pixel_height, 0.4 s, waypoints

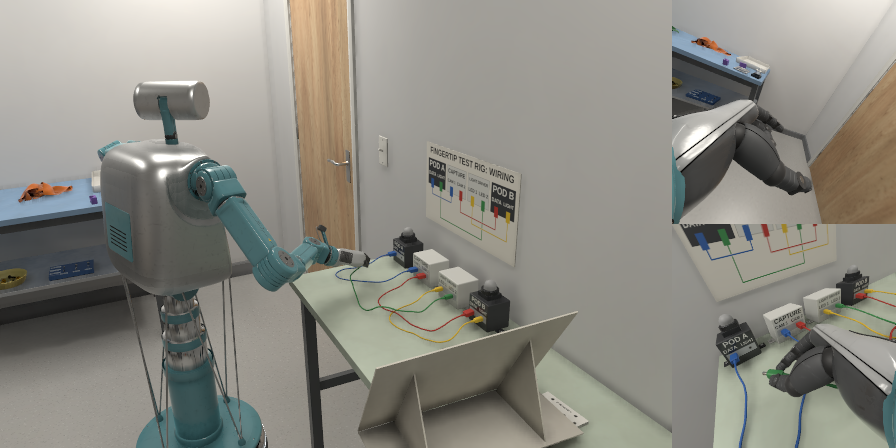R 55 784 1737, 35 55 76, 91 0 -42, 2, tips 16 35 124, 16 57 126, 7 45 63. L -631 735 2216, 67 42 61, 67 0 -74, 57, tips 15 2 124, 15 -96 125, 6 -44 74. Base. Camera 849, -2 35 94, 100 4 0

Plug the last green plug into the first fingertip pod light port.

R371257066500535500498t502515495i503484494m500500501 L190209114500500500499t500500500i500500500m500500499
